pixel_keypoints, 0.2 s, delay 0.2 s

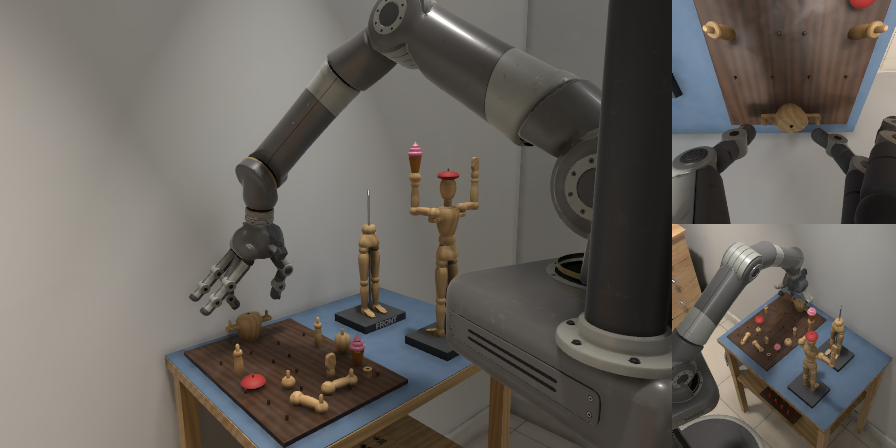R -179 158 1009, -10 94 33, -81 12 -58, 75, tips 0 -51 176, 30 123 158, 0 48 178, -30 125 157. Camera 454, -3 -98 -19

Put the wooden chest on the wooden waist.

R415541506431608510391623501t500499500i500503498m500500500r500500500
